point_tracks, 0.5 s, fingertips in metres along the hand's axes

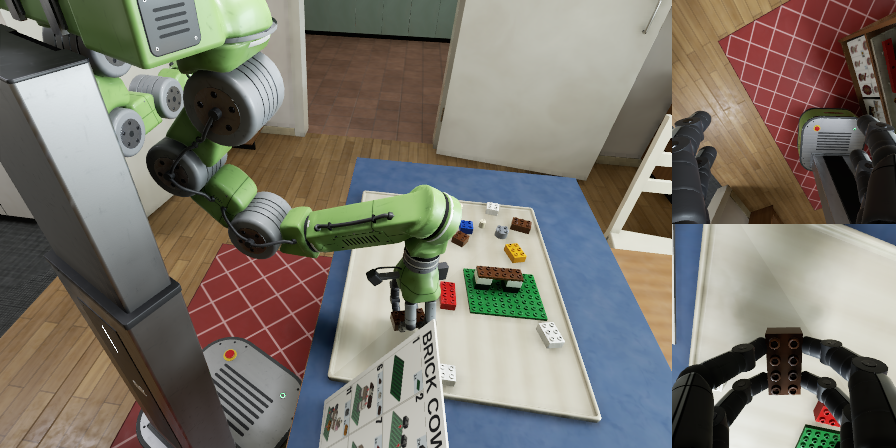R 141 178 790, -1 77 64, -17 -64 75, 25, tips 19 -20 145, 18 21 146, -18 20 146, -18 -20 146. L -356 -359 1316, -1 76 65, 81 39 -44, 126, tips 18 74 147, 18 -74 147, -18 -74 147, -18 74 147. Base. Camera 1580, 1 -76 -65
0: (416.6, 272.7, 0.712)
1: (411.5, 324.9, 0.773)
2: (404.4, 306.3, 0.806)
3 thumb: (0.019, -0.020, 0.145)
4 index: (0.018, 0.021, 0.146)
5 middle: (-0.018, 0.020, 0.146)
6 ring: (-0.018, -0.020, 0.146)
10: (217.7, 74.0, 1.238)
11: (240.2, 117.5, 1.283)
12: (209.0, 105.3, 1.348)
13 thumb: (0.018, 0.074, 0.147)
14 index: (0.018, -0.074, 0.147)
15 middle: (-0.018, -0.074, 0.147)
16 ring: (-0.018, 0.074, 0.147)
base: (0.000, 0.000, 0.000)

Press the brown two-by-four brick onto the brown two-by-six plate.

0: (471.2, 234.7, 0.746)
1: (459.5, 284.6, 0.813)
2: (455.8, 273.5, 0.835)
3 thumb: (0.019, 0.011, 0.129)
4 index: (0.018, -0.022, 0.120)
5 middle: (-0.018, -0.024, 0.119)
6 ring: (-0.018, 0.023, 0.119)
10: (217.9, 74.0, 1.238)
11: (240.3, 117.5, 1.283)
12: (209.1, 105.3, 1.348)
